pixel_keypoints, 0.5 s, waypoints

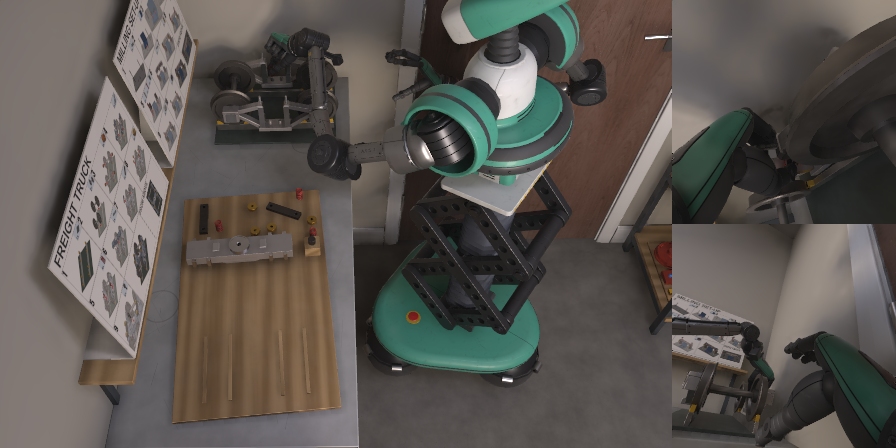R 159 -400 1826, -98 20 4, -18 -77 -61, 96, tips 15 -12 123, 21 106 124, 4 106 125, -13 107 122, -28 104 102. L -177 -438 1853, -62 53 58, 12 80 -59, 3, tips 15 -35 124, 16 -60 125, 7 -45 62, -10 -42 56, -22 -41 51. Base. Camera 1299, -1 -61 -79

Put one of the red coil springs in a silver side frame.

R599268500t500500500i500500500m500500500r500500500l500500500 L461224504436271505436266502t501486496i502513495m500501500r500500500l501501500 B500500500
